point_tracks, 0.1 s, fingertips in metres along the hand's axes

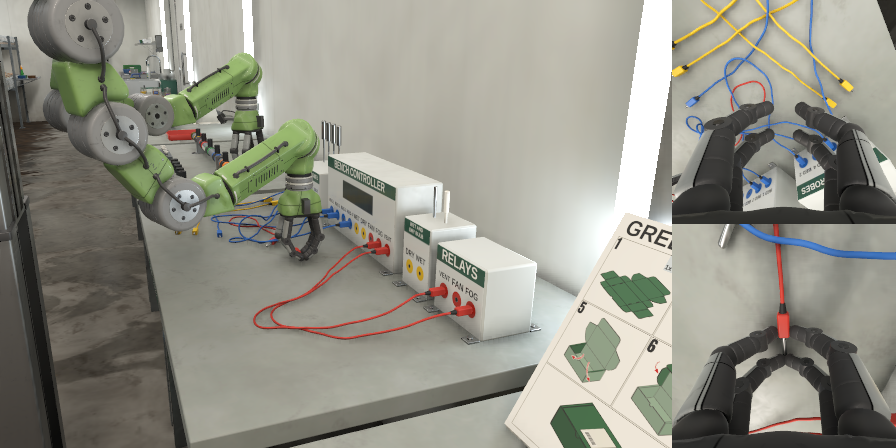R -80 64 1306, 0 96 29, 93 -11 36, 10, tips 18 -13 147, 18 13 146, -18 7 144, -18 -5 144. L -244 -170 1633, 0 96 29, 36 -27 89, 23, tips 18 19 147, 18 -19 147, -18 -19 147, -18 19 146. Base. Camera 454, 0 -96 -29
0: (298.6, 199.9, 1.271)
1: (293.0, 252.5, 1.300)
2: (305.7, 250.9, 1.311)
3 thumb: (0.018, -0.013, 0.147)
4 index: (0.018, 0.013, 0.146)
5 middle: (-0.018, 0.007, 0.144)
6 ring: (-0.018, -0.005, 0.144)
10: (246.1, 119.3, 1.598)
11: (251.7, 161.1, 1.652)
12: (244.2, 163.8, 1.613)
13 thumb: (0.018, 0.019, 0.147)
14 index: (0.018, -0.019, 0.147)
15 middle: (-0.018, -0.019, 0.147)
16 ring: (-0.018, 0.019, 0.146)
base: (0.000, 0.000, 0.000)

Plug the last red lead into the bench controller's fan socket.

0: (298.6, 199.3, 1.271)
1: (292.6, 252.0, 1.300)
2: (306.1, 250.2, 1.311)
3 thumb: (0.018, -0.014, 0.147)
4 index: (0.018, 0.014, 0.146)
5 middle: (-0.018, 0.009, 0.144)
6 ring: (-0.018, -0.007, 0.144)
10: (246.1, 119.3, 1.598)
11: (251.7, 161.1, 1.652)
12: (244.2, 163.7, 1.613)
13 thumb: (0.018, 0.020, 0.147)
14 index: (0.018, -0.019, 0.146)
